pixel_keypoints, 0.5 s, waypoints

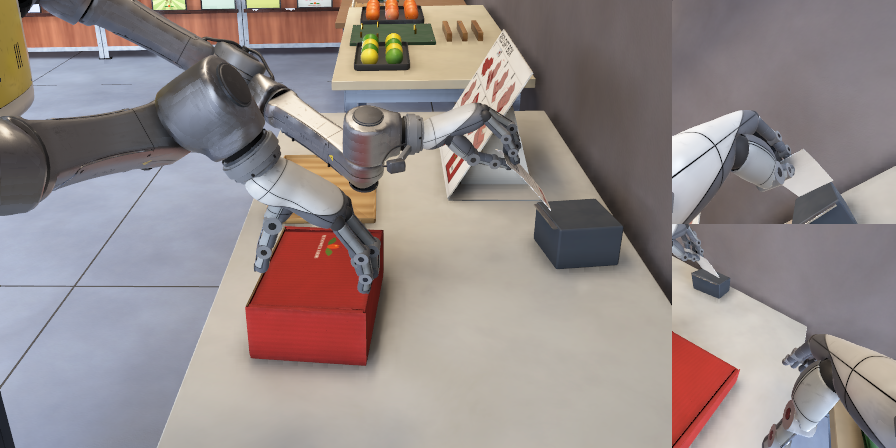R -26 48 887, -2 83 56, 99 10 -11, 104, tips 9 -10 133, 24 108 136, 6 113 135, -11 113 132. L 277 -105 1216, 79 54 29, -61 73 31, 0, tips 18 -44 133, 24 -56 134, 6 -59 134, -12 -56 130. Base. Camera 627, -3 -90 -43

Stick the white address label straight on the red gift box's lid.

R478428500428552500527568500t500499500i500505499m500500501r500499500 L545359456603433451611418450t496492497i499506497m500502499r500500500 B500500500
